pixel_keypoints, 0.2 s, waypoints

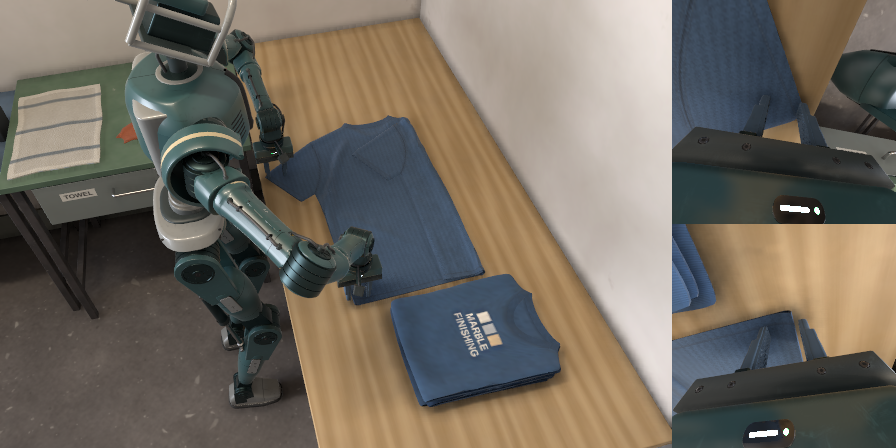R 56 177 1539, 3 65 76, -97 19 -13, 40. L -181 -155 1834, 2 64 77, -97 19 -13, 38. Base. Camera 2114, -3 -65 -76

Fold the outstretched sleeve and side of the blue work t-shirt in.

R521560502 L436380501431426501449421501 B500500500
